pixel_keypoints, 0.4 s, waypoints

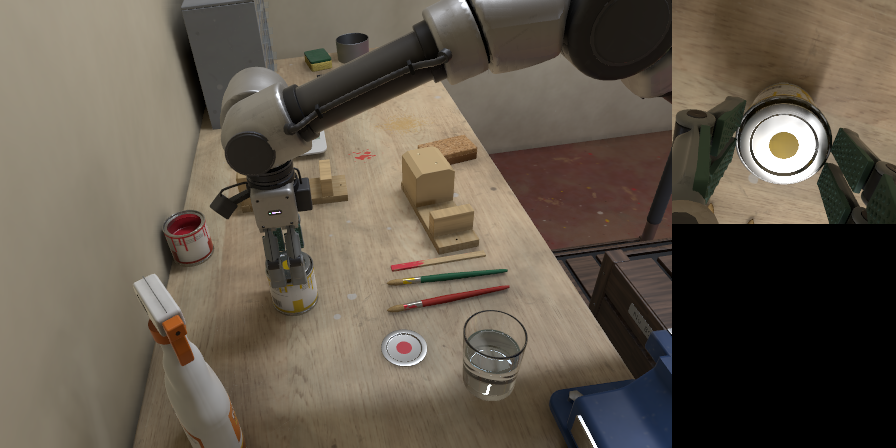R -73 52 786, 9 78 62, -10 -61 78, 69. Camera 608, -9 -78 -62

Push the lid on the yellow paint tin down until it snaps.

R439454501452585496450520506
